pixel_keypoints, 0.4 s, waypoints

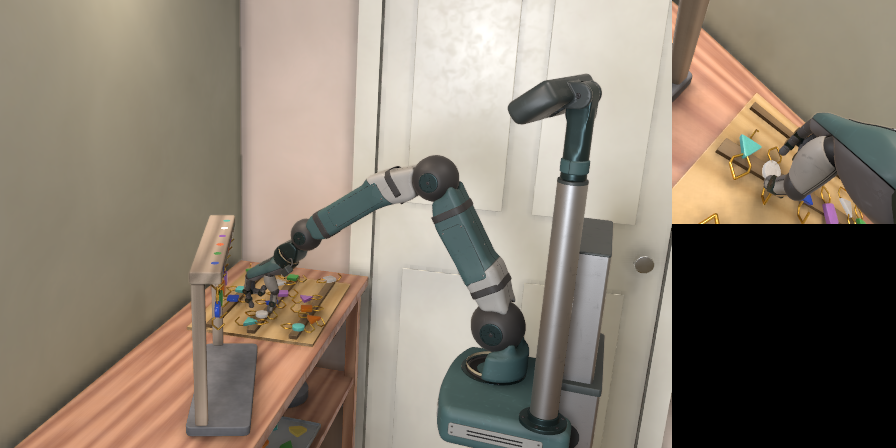R -188 202 1856, -5 93 35, -91 -18 36, 22, tips 15 21 124, 15 73 126, 6 44 74. Base. Camera 798, 3 -95 -30

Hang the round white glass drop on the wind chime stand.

R425564503431632504418627502t500505500i500494500m500500500 B500500500
